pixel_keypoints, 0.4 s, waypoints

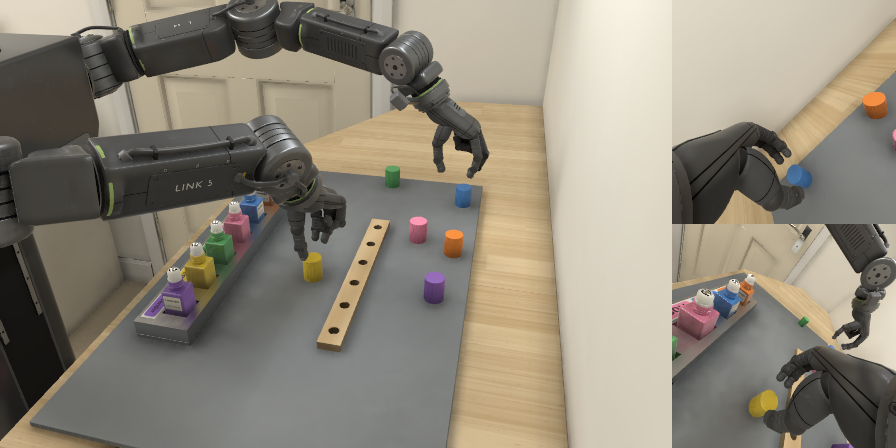R -34 27 811, 3 86 50, 44 -47 77, 36, tips 13 15 104, 20 64 106, 5 64 105, -8 34 55, -18 33 50. L 204 -95 975, 2 86 50, -95 -15 29, 36, tips 13 -15 104, 20 -64 106, 5 -63 105, -8 -33 55, -18 -33 50. Base. Camera 499, -3 -86 -51

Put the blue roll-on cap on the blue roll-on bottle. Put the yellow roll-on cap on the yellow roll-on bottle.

R470411500465543498485512502t500499500i500500500m500500500r500500499l500500500 L635326514610423513646428514t500500500i500499500m500500500r500500500l500500499
